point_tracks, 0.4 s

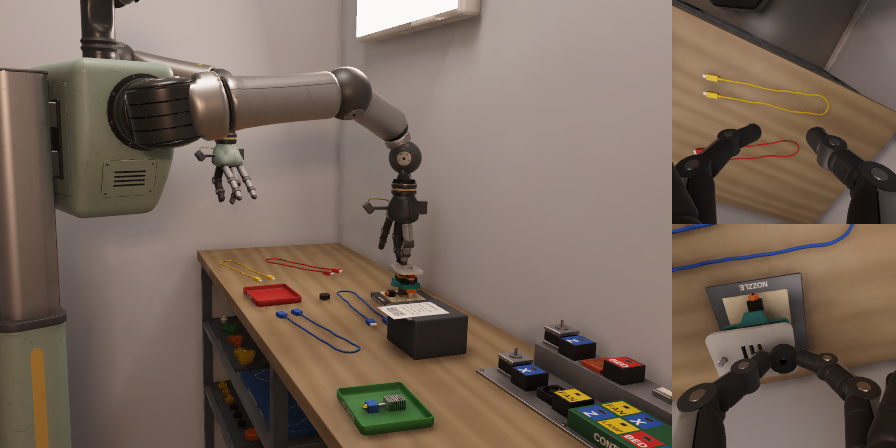R 156 76 1523, -2 99 17, -20 -17 96, 19, tips 0 -20 144, 23 96 135, 0 17 145, -23 96 135. L -302 -75 1769, -1 99 16, -64 -13 76, 39, tips 0 29 145, 23 -102 129, 0 -28 146, -23 -103 129. Base. Camera 431, 2 -99 -16
0: (402.4, 204.9, 1.503)
1: (403.0, 256.6, 1.504)
2: (398.1, 253.1, 1.542)
3: (0.000, -0.020, 0.144)
4: (0.023, 0.096, 0.135)
5: (0.000, 0.017, 0.145)
6: (-0.023, 0.096, 0.135)
10: (225.1, 152.3, 1.750)
11: (220.5, 194.9, 1.791)
12: (231.5, 196.9, 1.747)
13: (0.000, 0.029, 0.145)
14: (0.023, -0.102, 0.129)
15: (0.000, -0.028, 0.146)
16: (-0.023, -0.103, 0.129)
base: (0.000, 0.000, 0.000)

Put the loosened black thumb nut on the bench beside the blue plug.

0: (402.3, 204.2, 1.504)
1: (405.3, 254.8, 1.518)
2: (395.7, 253.6, 1.528)
3: (0.000, -0.010, 0.141)
4: (0.023, 0.087, 0.140)
5: (0.000, 0.003, 0.141)
6: (-0.023, 0.087, 0.140)
10: (225.0, 152.4, 1.750)
11: (220.3, 195.0, 1.792)
12: (231.4, 197.0, 1.746)
13: (0.000, 0.030, 0.145)
